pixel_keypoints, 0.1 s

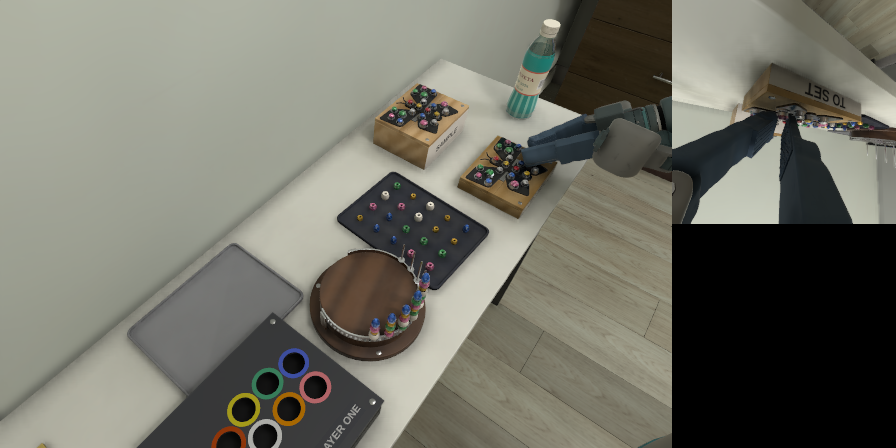R 321 -114 750, -84 17 52, -30 66 -69, 10. Base. Camera 565, 0 -63 -78

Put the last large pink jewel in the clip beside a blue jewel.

R776368500692388502692406498 B500500500
